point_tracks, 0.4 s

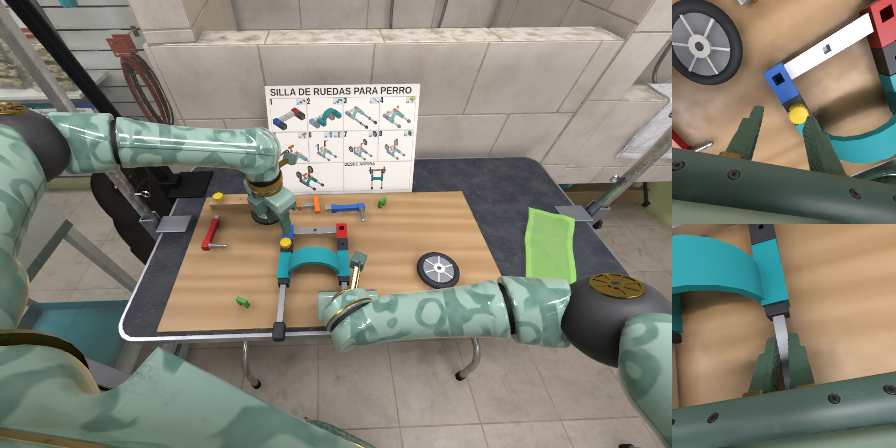R 20 158 608, -2 9 100, 100 -2 2, 11. L -135 -2 654, 3 61 79, 74 51 -43, 44. Base. Head 22 50. Camera 598, 0 -64 -77
0: (347.7, 306.1, 0.489)
1: (337.1, 295.1, 0.608)
2: (351.1, 294.7, 0.608)
10: (266.5, 185.6, 0.559)
11: (286.8, 229.3, 0.640)
12: (269.2, 215.4, 0.668)
base: (0.000, 0.000, 0.000)
head: (0.385, 0.876)

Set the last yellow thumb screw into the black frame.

0: (347.7, 306.1, 0.489)
1: (339.5, 295.1, 0.608)
2: (348.5, 294.8, 0.609)
10: (263.0, 181.4, 0.566)
11: (287.1, 221.4, 0.654)
12: (264.3, 213.4, 0.671)
head: (0.382, 0.876)
